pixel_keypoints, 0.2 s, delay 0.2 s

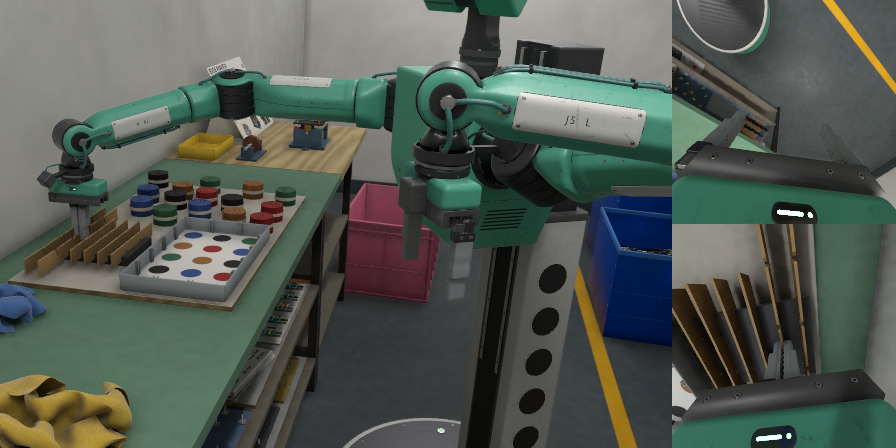R -545 20 1484, -5 94 33, -99 -10 12, 2. L 115 54 835, -5 94 34, 32 34 -89, 110. Base. Camera 594, 5 -94 -34

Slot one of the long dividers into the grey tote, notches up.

R243424498250506498243505497 L604422500619599500572536500 B500500500
